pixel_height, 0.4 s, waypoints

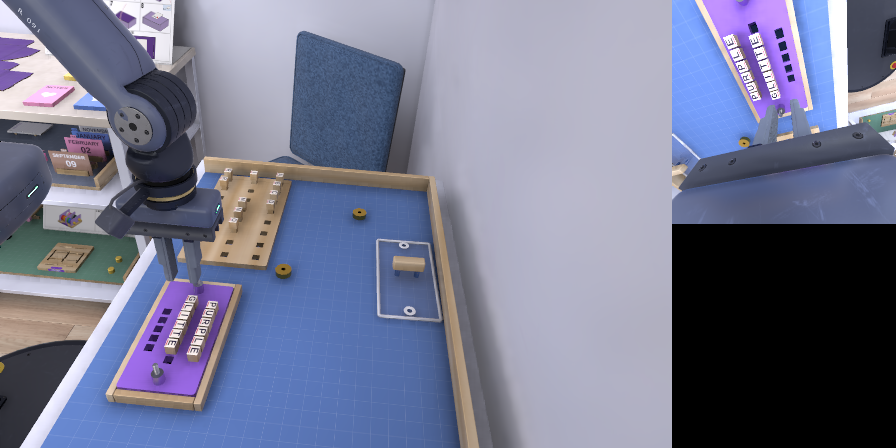R -179 435 465, 0 100 0, -100 0 8, 21. Base. Camera 518, 3 60 80, 100 -5 0

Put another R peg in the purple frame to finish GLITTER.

R205206082500500500500 B500500500
